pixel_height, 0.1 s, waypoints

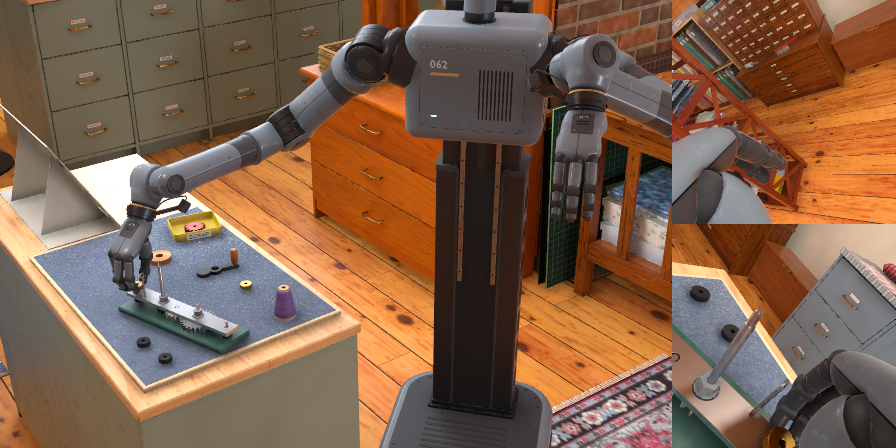R -458 1022 1757, 1 100 0, -48 1 -88, 19, tips 16 30 123, 25 66 125, 6 65 124, -13 41 61. L 351 658 1372, 1 100 0, 28 0 96, 96, tips 17 13 122, 29 -106 123, 6 -107 125, -18 -107 121. Base. Camera 1094, -1 45 89, 100 3 0

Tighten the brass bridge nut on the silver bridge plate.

R137282071500529501486t502511497i500495499m500493498r500500498 L566194437500499501500 B500500500
